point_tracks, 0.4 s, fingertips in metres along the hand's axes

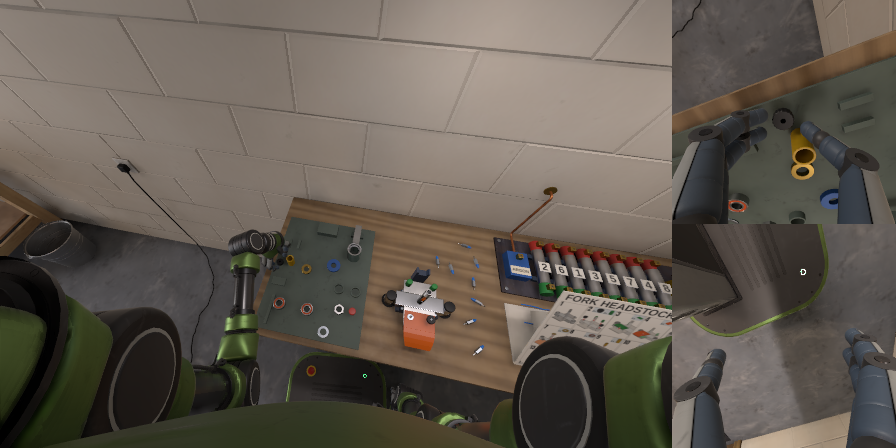R 206 710 957, 3 47 88, 37 -83 42, 126, tips 0 -75 146, 12 74 147, -12 74 147. L -209 131 937, 0 54 84, 60 -68 43, 36, tips 0 27 146, 12 -26 146, -12 -26 147. Base. Camera 1726, 0 -54 -84
0: (395.1, 418.2, 0.851)
1: (383.9, 434.2, 0.927)
2: (394.8, 389.9, 0.988)
3 thumb: (0.000, -0.075, 0.146)
4 index: (0.012, 0.074, 0.147)
5 middle: (-0.012, 0.074, 0.147)
10: (271.4, 243.2, 0.836)
11: (283.6, 253.0, 0.949)
12: (273.1, 264.1, 0.925)
13 thumb: (0.000, 0.027, 0.146)
14 index: (0.012, -0.026, 0.146)
15 middle: (-0.012, -0.026, 0.147)
base: (0.000, 0.000, 0.000)

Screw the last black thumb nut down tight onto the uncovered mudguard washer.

0: (395.2, 418.2, 0.851)
1: (383.9, 434.2, 0.926)
2: (394.8, 390.0, 0.988)
10: (272.6, 245.8, 0.850)
11: (284.3, 255.2, 0.964)
12: (273.9, 266.3, 0.939)
